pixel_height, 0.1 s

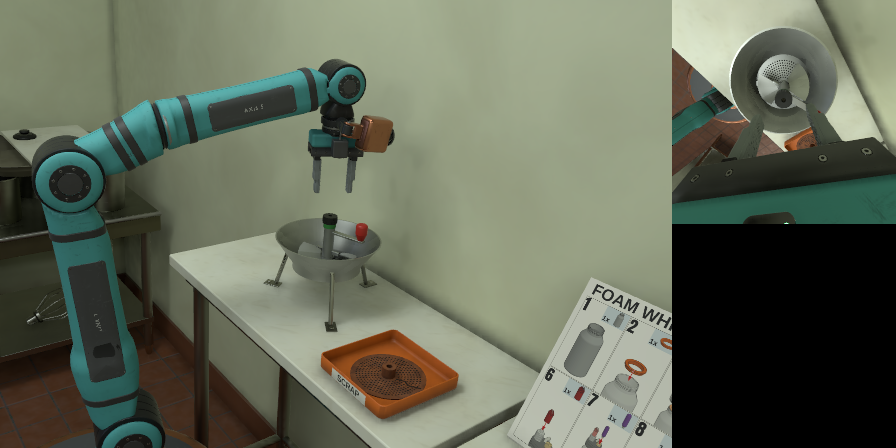R 27 455 1349, 0 100 0, 98 0 21, 60. Camera 725, 3 37 93, 100 -7 0

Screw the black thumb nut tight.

R332180284500500500500
